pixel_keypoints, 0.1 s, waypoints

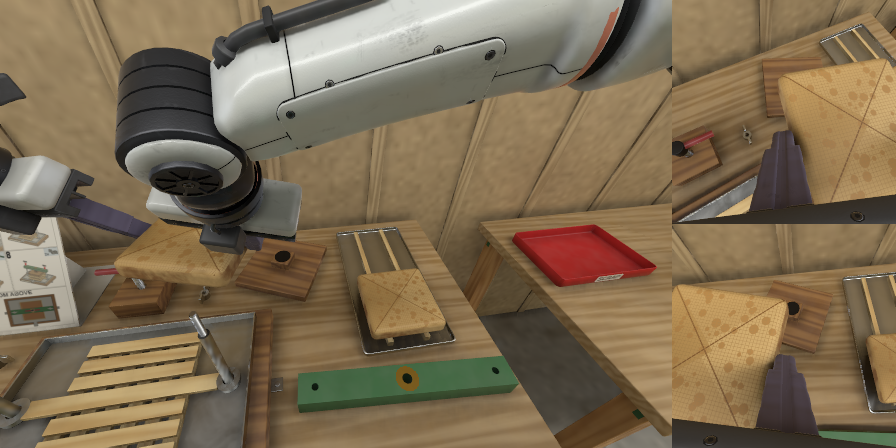R -119 24 398, -13 30 94, 98 15 9, 0. L -292 12 414, 29 34 89, 95 0 -31, 0. Base. Head 0 38. Camera 1297, 0 -79 -62

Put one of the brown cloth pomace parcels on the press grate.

R370477412387520437402524439 L182453440298507451288507454 B500500500 E497500
